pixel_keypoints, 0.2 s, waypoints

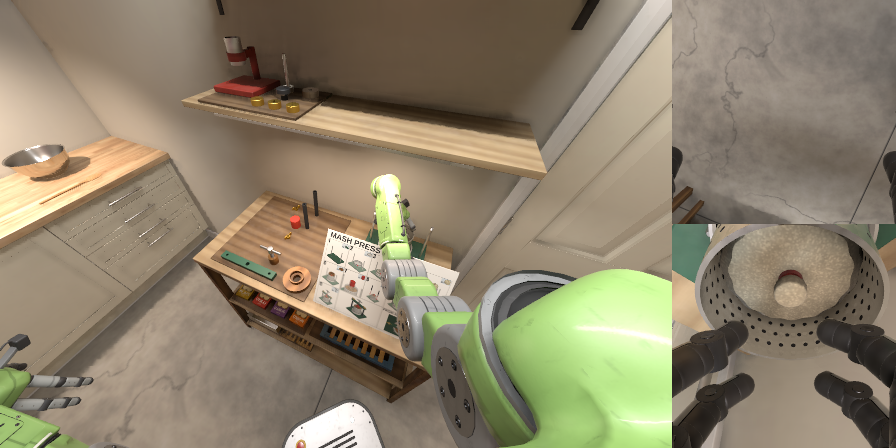R 273 9 908, 45 50 74, -37 -65 67, 40, tips 19 -28 147, 18 27 147, -18 27 147, -18 -28 147. L -642 354 495, -16 50 85, 97 24 4, 126, tips 18 74 147, 18 -74 147, -18 -74 147, -18 74 147. Base. Head -21 46. Camera 1679, 0 -69 -72

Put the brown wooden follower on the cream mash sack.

R559477471573508477555492490t500485500i500516500m500516500r500485500 L149749499 B500500500
